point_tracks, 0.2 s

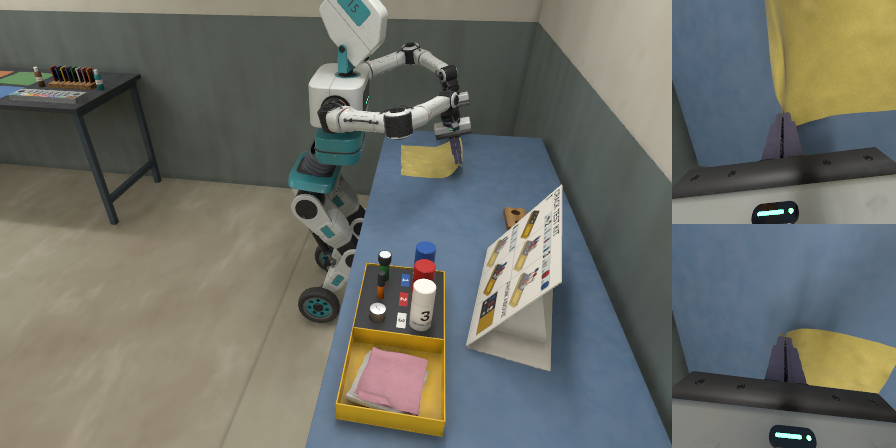R 476 -250 1777, 30 74 60, -94 14 30, 2. L 532 -393 1983, 27 88 40, -94 15 30, 2. Base. Camera 888, -1 -82 -57
0: (452.5, 132.4, 1.705)
1: (460.0, 158.3, 1.774)
2: (454.2, 159.4, 1.780)
10: (452.8, 105.5, 1.935)
11: (454.7, 133.0, 1.986)
12: (459.9, 132.0, 1.980)
base: (0.000, 0.000, 0.000)

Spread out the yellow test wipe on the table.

0: (452.7, 135.4, 1.711)
1: (461.3, 160.7, 1.779)
2: (456.1, 161.9, 1.785)
10: (453.7, 108.1, 1.941)
11: (456.9, 135.3, 1.991)
12: (461.5, 134.2, 1.985)
